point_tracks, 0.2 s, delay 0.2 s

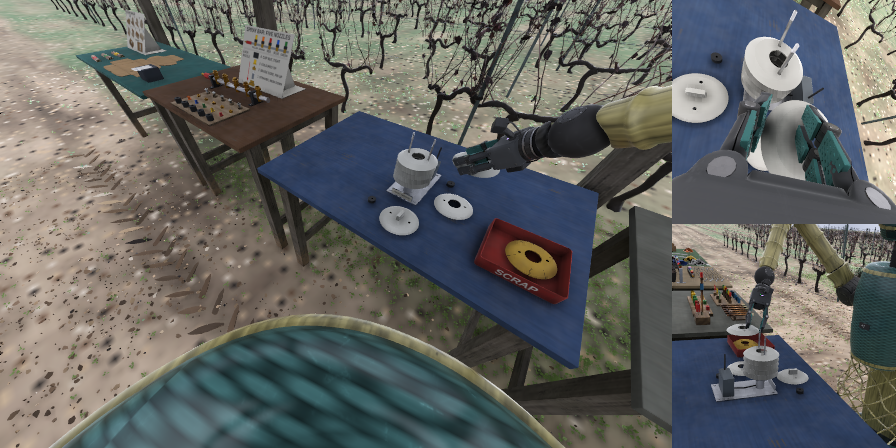R 365 -175 615, -29 -6 96, 78 -59 20, 43. Base. Camera 558, 0 -65 -76
0: (514.1, 147.8, 0.500)
1: (460.4, 165.4, 0.608)
2: (475.5, 153.2, 0.621)
base: (0.000, 0.000, 0.000)

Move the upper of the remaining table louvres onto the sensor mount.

0: (518.3, 109.7, 0.456)
1: (459.6, 135.9, 0.563)
2: (473.4, 124.2, 0.576)
